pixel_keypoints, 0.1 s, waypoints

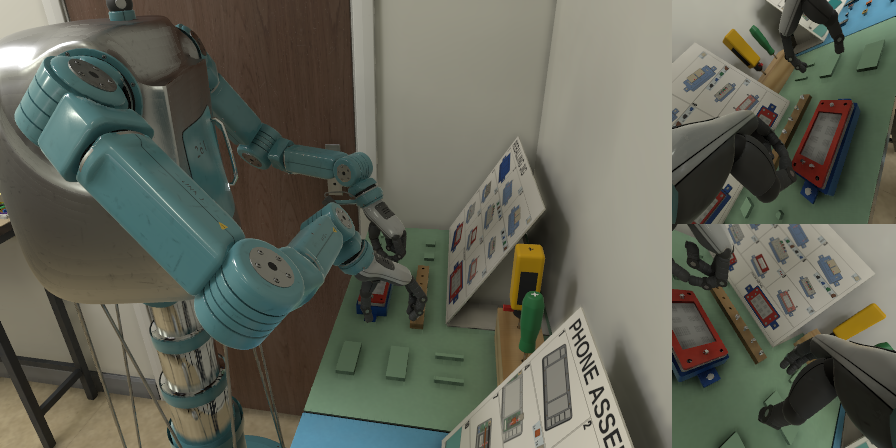R 100 165 895, 6 89 44, 99 -11 8, 64, tips 16 7 124, 21 86 125, 5 86 126. L 117 85 1089, 6 89 44, -74 -26 63, 0, tips 17 -39 106, 19 -51 107, 7 -44 68. Base. Camera 624, -6 -89 -45

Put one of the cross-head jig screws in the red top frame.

R552548500530635500577627500t500500500i501501500m500500500 L550490505547559504554563504t500498499i500501499m500500500 B500500500
